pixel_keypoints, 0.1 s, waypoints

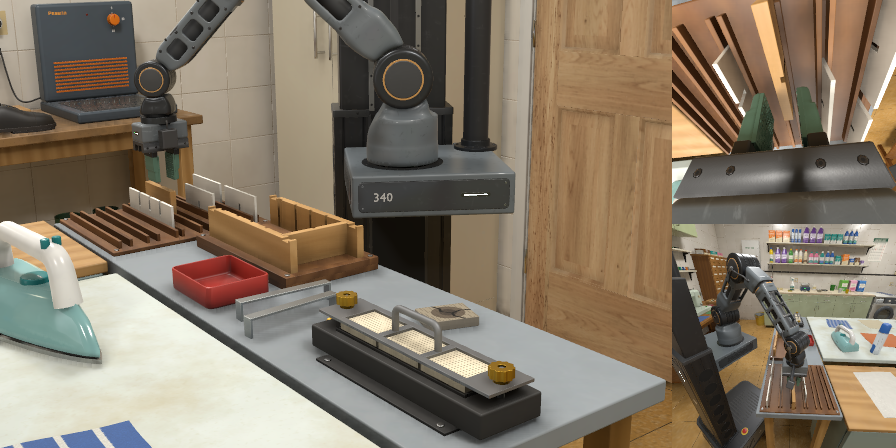R -341 -99 1792, 3 96 26, 82 -17 54, 27. Base. Camera 460, -2 -96 -27

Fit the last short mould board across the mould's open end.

R319339508313430508335425508 B500500501
